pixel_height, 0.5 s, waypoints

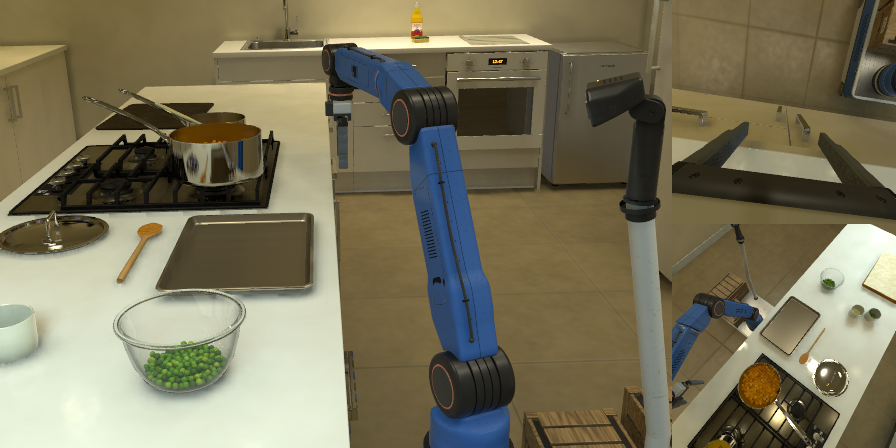R 6 550 2085, 0 100 0, 3 0 -100, 128. Camera 546, -1 34 94, 100 2 0

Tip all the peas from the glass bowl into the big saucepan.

R339136067501490509496
